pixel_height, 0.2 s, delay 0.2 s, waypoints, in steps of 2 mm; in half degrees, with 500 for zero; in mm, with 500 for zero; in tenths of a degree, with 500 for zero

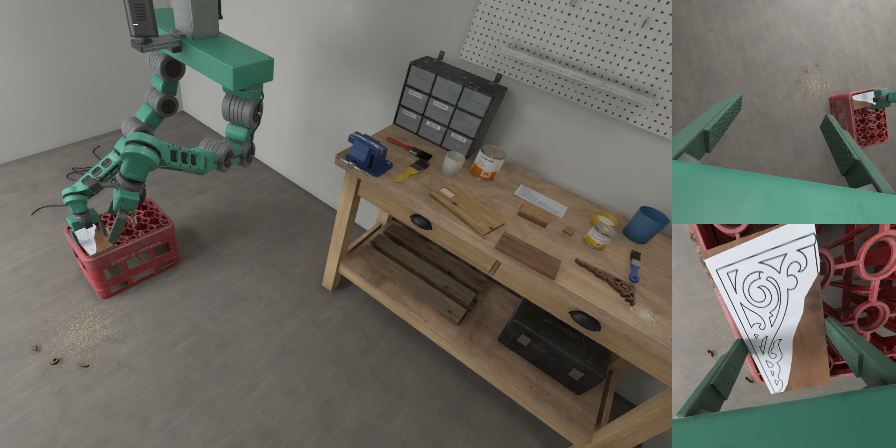R -935 1395 1261, 0 100 0, 66 0 75, 102. L -492 778 761, -42 89 -18, -39 0 92, 104. Base. Camera 1717, 10 67 74, 99 -15 0

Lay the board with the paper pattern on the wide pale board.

R090237157499500500486 L112223469500500501500 B500500500
